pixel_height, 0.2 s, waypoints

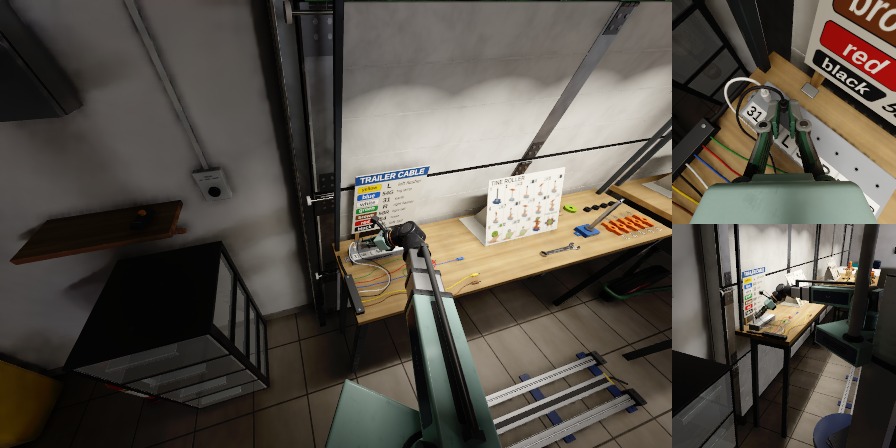R 123 723 610, -60 69 40, 56 0 83, 11. Base. Camera 807, 0 71 71, 100 0 0

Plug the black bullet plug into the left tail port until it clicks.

R364243080500500500489 B500500500
